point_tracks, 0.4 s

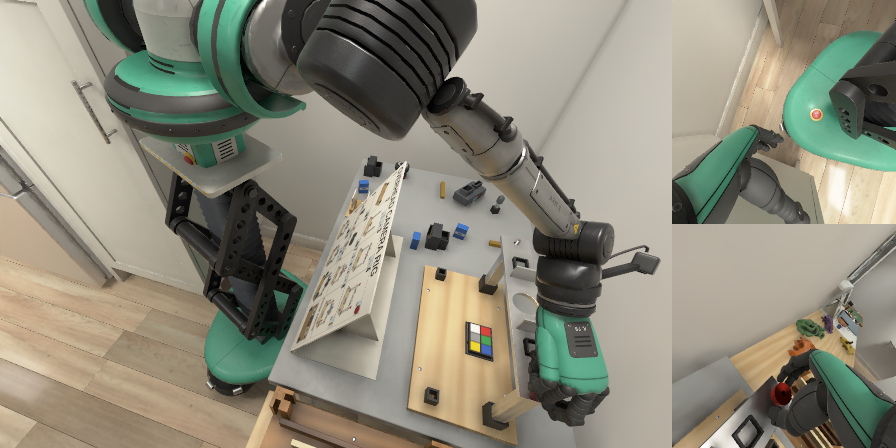R 302 230 439, -2 70 72, 5 72 -70, 35, tips 15 22 124, 24 71 125, 6 72 126, -10 40 66, -22 40 58. L -443 53 1283, -48 85 22, -63 -16 -76, 96, tips 15 12 123, 21 -106 124, 4 -106 125, -13 -107 122, -28 -104 102. Base. Camera 1484, 3 -70 -72
0: (598.7, 349.1, 0.353)
1: (535.6, 362.8, 0.458)
2: (555.7, 404.1, 0.420)
3: (0.015, 0.022, 0.124)
4: (0.024, 0.071, 0.125)
5: (0.006, 0.072, 0.126)
6: (-0.010, 0.040, 0.066)
7: (-0.022, 0.040, 0.058)
10: (241.5, 211.1, 1.257)
11: (217.1, 233.7, 1.239)
12: (241.8, 237.3, 1.327)
13: (0.015, 0.012, 0.123)
14: (0.021, -0.106, 0.124)
15: (0.004, -0.106, 0.125)
16: (-0.013, -0.107, 0.122)
17: (-0.028, -0.104, 0.102)
base: (0.000, 0.000, 0.000)

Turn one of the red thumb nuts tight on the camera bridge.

0: (597.6, 349.1, 0.353)
1: (524.7, 370.1, 0.450)
2: (565.8, 395.8, 0.427)
7: (-0.021, 0.039, 0.059)
10: (241.5, 211.1, 1.256)
11: (217.0, 233.7, 1.239)
12: (241.7, 237.3, 1.327)
